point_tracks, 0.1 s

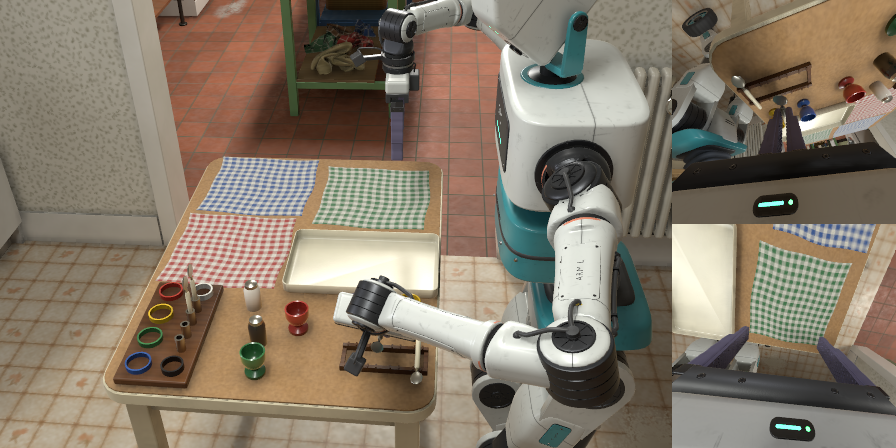R 137 -188 1726, 5 82 58, 9 -58 81, 128. L 80 180 1351, 11 26 96, -97 -20 16, 8. Base. Camera 1017, -5 -82 -58
0: (397.0, 87.8, 1.657)
1: (396.1, 154.7, 1.666)
2: (397.8, 121.8, 1.786)
10: (377.4, 317.9, 1.236)
11: (373.6, 325.8, 1.353)
12: (389.3, 329.4, 1.349)
base: (0.000, 0.000, 0.000)

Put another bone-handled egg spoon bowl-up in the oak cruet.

10: (368.9, 304.6, 1.233)
11: (365.3, 317.9, 1.348)
12: (378.9, 322.8, 1.343)
